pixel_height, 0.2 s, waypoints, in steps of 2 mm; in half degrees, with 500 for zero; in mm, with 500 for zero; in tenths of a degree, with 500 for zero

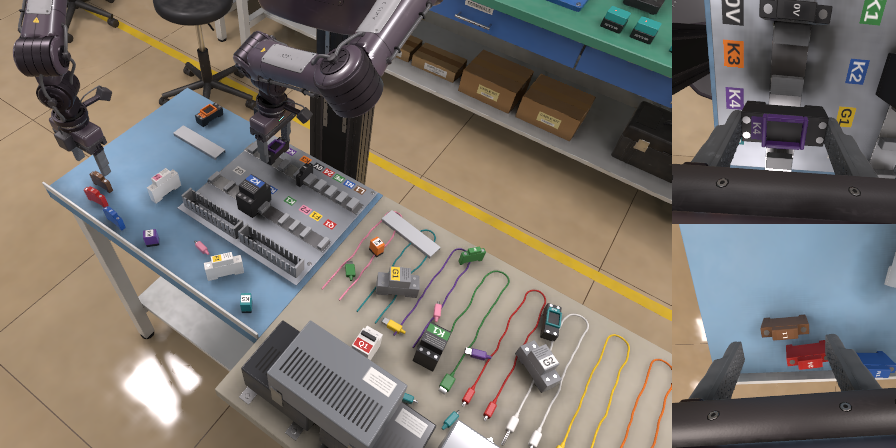R -519 928 861, 0 100 0, 84 0 -54, 74. L -108 945 942, 0 100 0, -57 0 -82, 71. Base. Camera 1813, 3 80 60, 100 -4 0

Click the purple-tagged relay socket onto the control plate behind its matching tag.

R092161443500498500500 L275147434500501500490 B499500500
